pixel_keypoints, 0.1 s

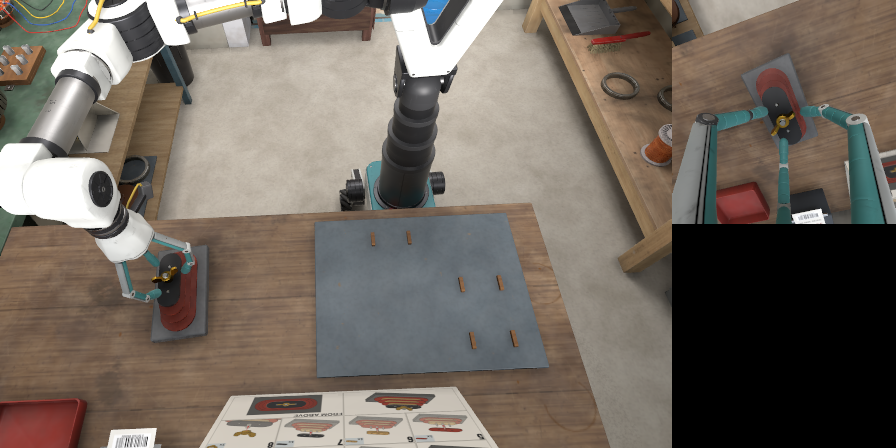R -326 96 779, 4 48 87, 71 60 -36, 57, tips 0 -35 200, 30 18 199, -31 17 200. Base. Camera 822, -3 -49 -87

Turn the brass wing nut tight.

R302533501311567490350579512t500500500i500500500m501500500 B500500500
